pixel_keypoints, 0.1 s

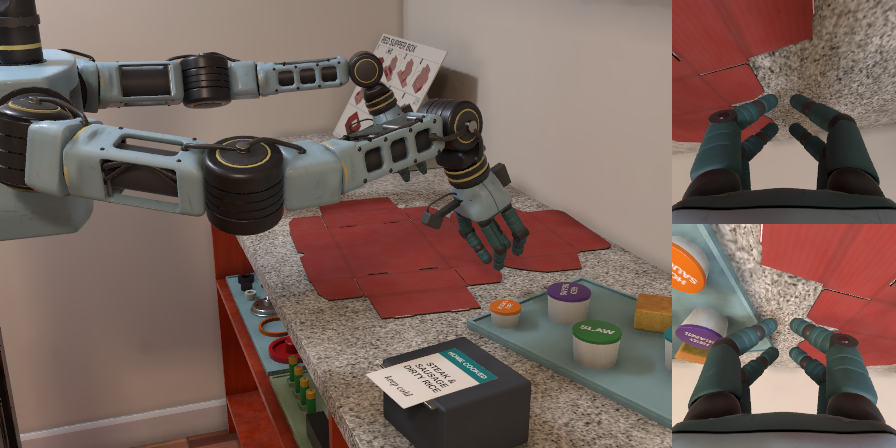R 240 40 1193, 41 78 47, -43 -29 85, 12, tips 19 -14 131, 19 14 131, -19 14 131, -19 -14 131. L 154 -109 1631, 45 85 27, 8 -34 94, 12, tips 19 14 131, 19 -14 131, -19 -14 131, -19 14 131. Base. Camera 1389, -3 -94 -33

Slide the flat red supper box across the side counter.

R636448502668551504657541500t500500500i500500499m500500500r500500500 L550342502576420500576424503t500499500r500500500 B500500500
